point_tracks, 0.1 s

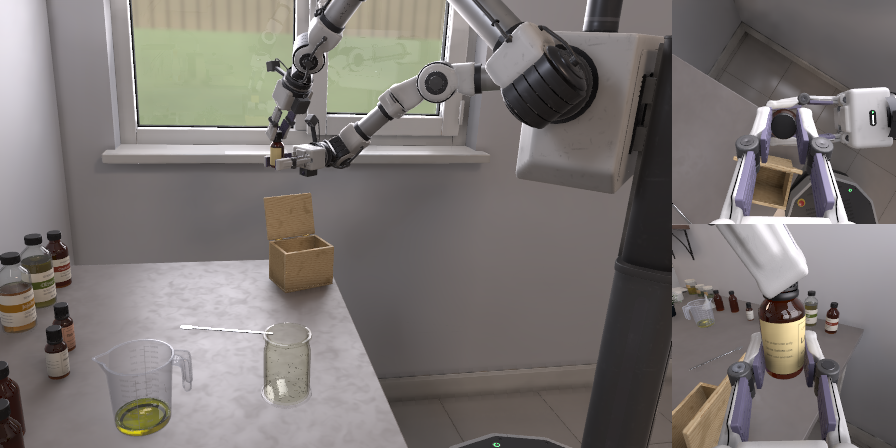R -145 -147 1405, -70 20 -68, -71 -25 66, 31. L -138 -217 1383, -37 66 65, 77 -18 62, 22. Camera 1311, 4 -95 -31
0: (311.1, 155.4, 1.486)
1: (281.3, 163.6, 1.388)
2: (267.7, 159.7, 1.421)
10: (293.2, 89.7, 1.305)
11: (283.8, 130.2, 1.396)
12: (269.2, 131.6, 1.371)

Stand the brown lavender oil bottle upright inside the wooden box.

0: (311.0, 155.5, 1.487)
1: (277.1, 162.4, 1.398)
2: (271.7, 160.9, 1.411)
10: (289.7, 89.8, 1.301)
11: (280.2, 130.7, 1.389)
12: (272.6, 131.2, 1.379)
